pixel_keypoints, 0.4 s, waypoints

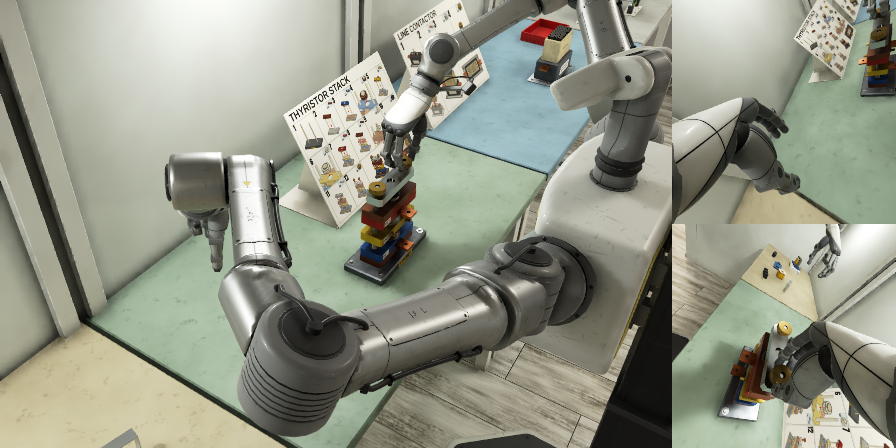R 147 -137 1409, 0 79 62, -75 41 -52, 26, tips 15 28 134, 27 69 135, 6 71 135, -11 46 61. L -198 37 1090, 0 79 62, 25 60 -76, 69, tips 12 -8 134, 26 -93 136, 7 -93 135, -11 -44 71. Base. Camera 987, 0 -79 -62

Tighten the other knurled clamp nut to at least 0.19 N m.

R570328499574395501559409497t500499500i500501500m500501500r500500500 L372443500384555502378508498t500500500i500500500m500500500r500500500 B500500500
